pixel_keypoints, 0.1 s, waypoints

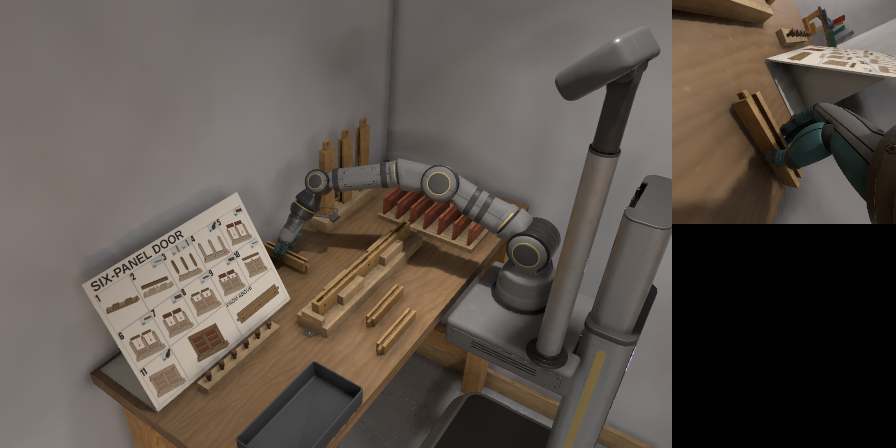R -138 79 1565, -25 68 68, -55 48 -68, 17, tips 14 23 105, 18 53 105, 4 52 105. Base. Camera 979, 0 -83 -56

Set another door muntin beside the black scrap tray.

R457481489450526486445532492t501517495i500493498m500492497 B500500500
